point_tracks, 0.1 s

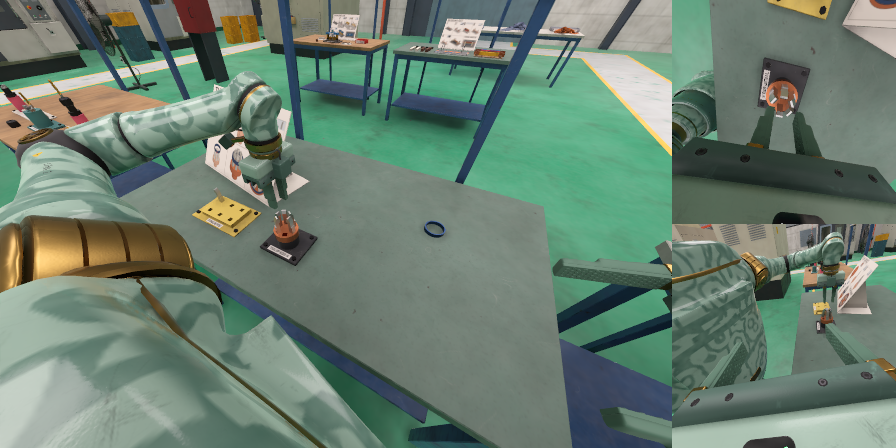R 218 89 187, -93 -9 35, 30 -73 61, 110. L -137 -60 531, 1 69 73, 50 -63 59, 27. Camera 505, 0 -69 -72
0: (843.3, 377.0, 0.146)
1: (637.6, 431.1, 0.147)
2: (569.7, 264.0, 0.227)
10: (265.3, 151.1, 0.443)
11: (283.4, 192.2, 0.545)
12: (270.4, 203.5, 0.517)

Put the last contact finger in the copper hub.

0: (842.1, 376.5, 0.146)
1: (636.3, 430.5, 0.147)
2: (568.9, 263.8, 0.227)
10: (244.9, 142.7, 0.466)
11: (265.5, 183.8, 0.568)
12: (252.1, 194.1, 0.539)
